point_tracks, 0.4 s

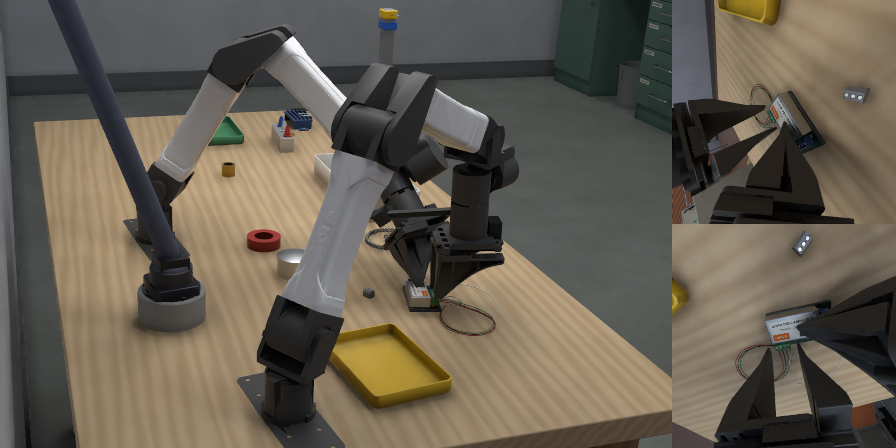R 156 98 1482, 0 92 39, -6 -39 92, 33. L 127 89 1509, 41 86 -30, -37 46 81, 0. Camera 1528, 4 -93 -38
0: (439.2, 214.8, 1.435)
1: (438.3, 294.0, 1.458)
2: (432.8, 278.4, 1.507)
10: (383.1, 213.9, 1.545)
11: (412.6, 281.7, 1.517)
12: (418.2, 276.5, 1.501)

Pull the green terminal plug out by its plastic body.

0: (438.2, 220.9, 1.439)
1: (436.7, 300.1, 1.460)
2: (431.2, 284.6, 1.509)
10: (383.2, 213.7, 1.545)
11: (412.6, 281.5, 1.517)
12: (418.2, 276.3, 1.501)
